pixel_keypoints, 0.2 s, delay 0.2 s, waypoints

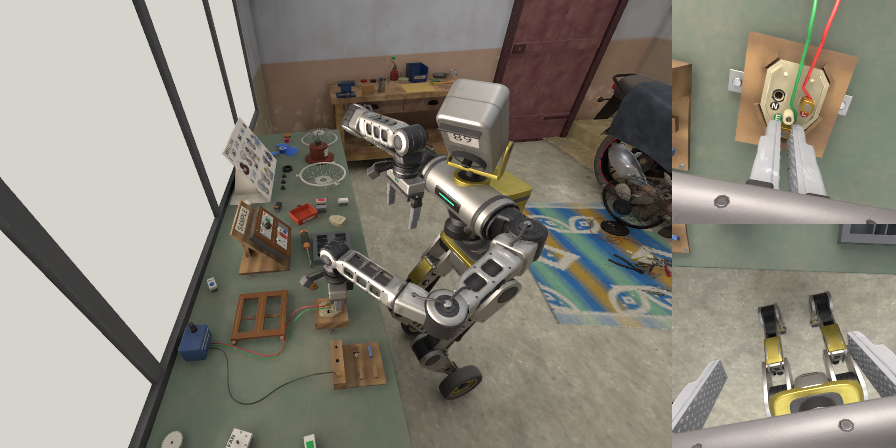R 180 -34 833, 4 77 63, -34 -58 74, 110. L 7 238 899, 5 79 61, -7 -61 79, 8. Base. Camera 808, -5 -77 -63

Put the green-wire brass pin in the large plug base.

R568423500 L499577500501610505502626496 B500500500
